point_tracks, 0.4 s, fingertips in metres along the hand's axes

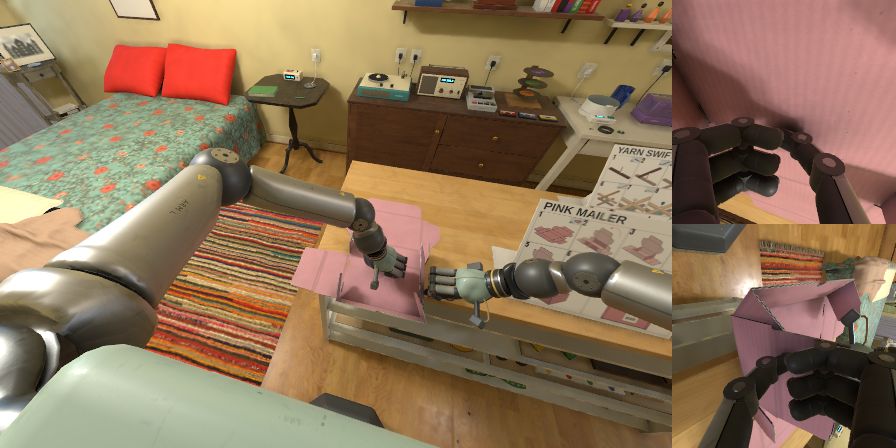R 245 177 650, -64 31 70, -73 -54 -42, 0, tips 0 1 144, 23 11 108, 0 11 108, -23 11 108. L 159 143 790, 34 48 81, -90 -8 43, 0, tips 0 -1 144, 23 -11 108, 0 -12 108, -23 -11 108. Base. Head 15 49. Camera 1530, 0 -65 -76
0: (477.3, 285.0, 0.565)
1: (431.4, 292.8, 0.654)
2: (427.1, 289.5, 0.645)
3 thumb: (0.000, 0.001, 0.144)
4 index: (0.023, 0.011, 0.108)
5 middle: (0.000, 0.011, 0.108)
6 ring: (-0.023, 0.011, 0.108)
10: (377.4, 254.0, 0.693)
11: (382.2, 267.8, 0.794)
12: (388.4, 268.9, 0.786)
13 thumb: (0.000, -0.001, 0.144)
14 index: (0.023, -0.011, 0.108)
15 middle: (0.000, -0.012, 0.108)
16 ring: (-0.023, -0.011, 0.108)
base: (0.000, 0.000, 0.000)
head: (0.261, 0.859)

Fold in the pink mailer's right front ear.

0: (510.6, 274.4, 0.547)
1: (462.0, 288.5, 0.635)
2: (457.1, 284.9, 0.629)
3 thumb: (0.000, 0.001, 0.145)
5 middle: (0.000, 0.012, 0.108)
10: (376.5, 256.1, 0.701)
11: (378.5, 269.3, 0.806)
12: (389.0, 271.1, 0.792)
13 thumb: (0.000, 0.020, 0.152)
15 middle: (0.000, -0.011, 0.108)
